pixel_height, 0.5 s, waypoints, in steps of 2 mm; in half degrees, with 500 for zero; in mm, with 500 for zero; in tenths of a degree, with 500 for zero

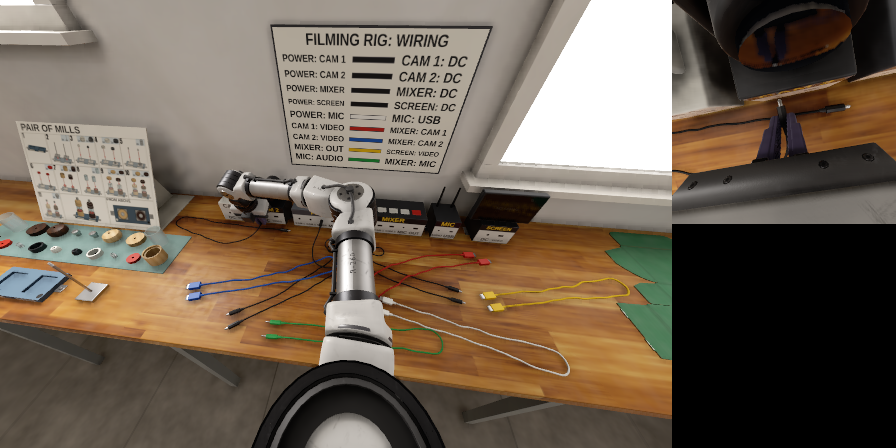R -272 562 591, 4 94 35, 99 0 -12, 10. Base. Camera 1460, 0 70 72, 100 0 0

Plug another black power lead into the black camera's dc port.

R262216449500500500490 B500500500
